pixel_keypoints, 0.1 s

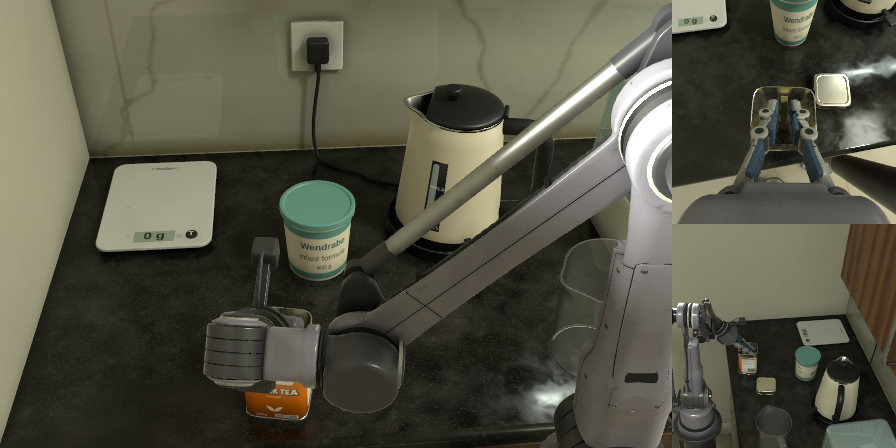R -65 125 815, 6 10 99, 99 8 -7, 15. Camera 714, 1 -77 -63

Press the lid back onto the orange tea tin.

R423646477
